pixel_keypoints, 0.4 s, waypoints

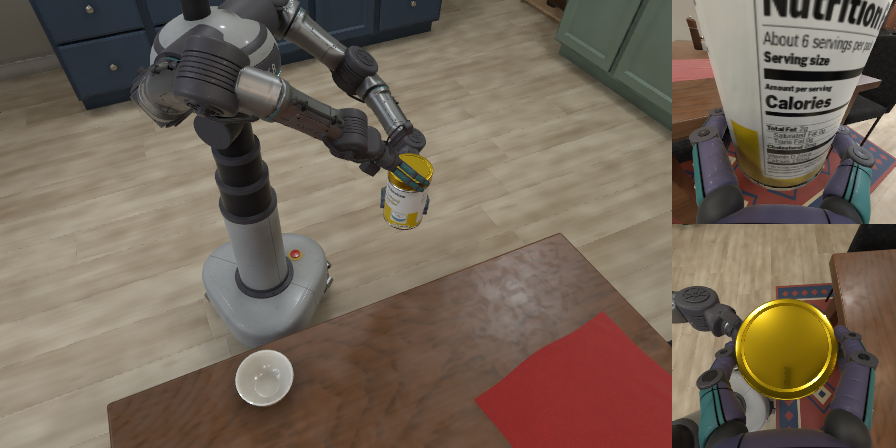R 132 -99 850, 65 23 72, 42 68 -60, 77, tips 0 -44 97, 8 45 97, -8 45 97. L 134 -36 928, -14 79 -59, -99 -10 10, 70, tips 0 40 96, 8 -42 97, -8 -41 97. Camera 743, -2 -66 -75

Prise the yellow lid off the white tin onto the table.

R531376501560397494583434500t500548491i500459497m500458497 L569406499548468498585473500t500455487i500541494m500542493
